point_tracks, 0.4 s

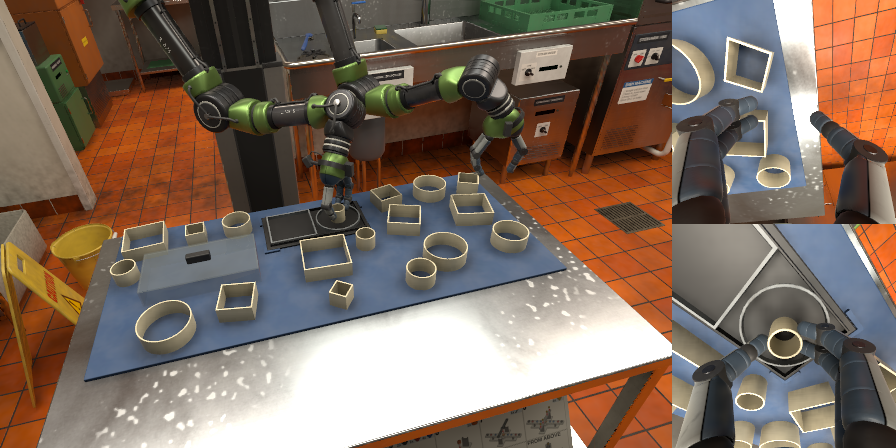R 3 -37 1029, 6 80 60, 44 -56 70, 29, tips 0 -24 145, 12 23 146, -12 22 146. L 394 -140 1048, 6 80 59, 100 -2 -7, 57, tips 0 38 145, 12 -36 147, -12 -36 147. Base. Camera 626, -6 -80 -59
0: (333.3, 164.4, 0.957)
1: (331.8, 213.3, 1.012)
2: (340.6, 202.5, 1.046)
3: (0.000, -0.024, 0.145)
4: (0.012, 0.023, 0.146)
5: (-0.012, 0.022, 0.146)
10: (502.7, 120.6, 0.977)
11: (510.1, 166.0, 1.046)
12: (478.4, 166.9, 1.051)
13: (0.000, 0.038, 0.145)
14: (0.012, -0.036, 0.147)
15: (-0.012, -0.036, 0.147)
base: (0.000, 0.000, 0.000)

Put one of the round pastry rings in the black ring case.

0: (332.8, 159.9, 0.950)
1: (330.4, 210.5, 1.002)
2: (341.0, 197.8, 1.043)
3: (0.000, -0.029, 0.145)
4: (0.012, 0.028, 0.147)
5: (-0.012, 0.027, 0.147)
10: (471.1, 127.6, 0.952)
11: (481.1, 175.0, 1.015)
12: (448.1, 173.2, 1.031)
13: (0.000, 0.037, 0.145)
14: (0.012, -0.037, 0.147)
15: (-0.012, -0.037, 0.147)
